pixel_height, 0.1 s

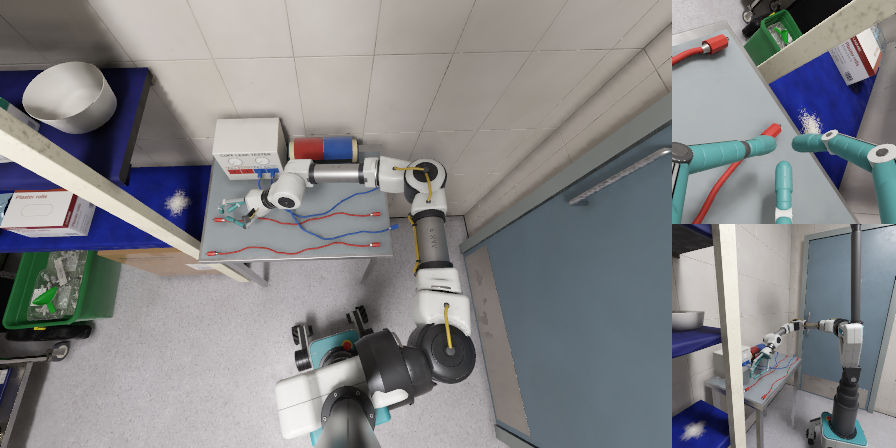R -363 877 375, -81 59 4, -26 -41 88, 17, tips 0 -15 199, 13 7 200, -13 7 200. Base. Camera 943, 0 93 36, 100 0 0

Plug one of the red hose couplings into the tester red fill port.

R226213056500490511501i499500500m500500500 B500500500
